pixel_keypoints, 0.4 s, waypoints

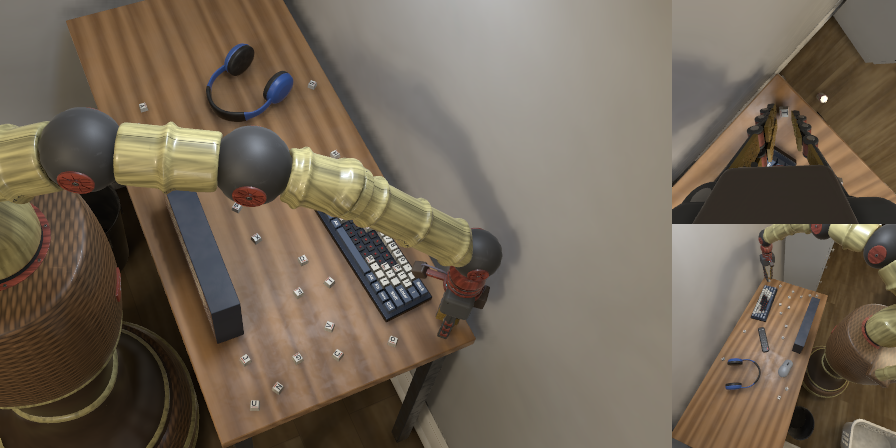R 214 192 1491, -6 52 85, -32 80 -51, 24. Base. Camera 1401, 5 -52 -85

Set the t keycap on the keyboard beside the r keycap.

R620610506611635506606664506 B500500500
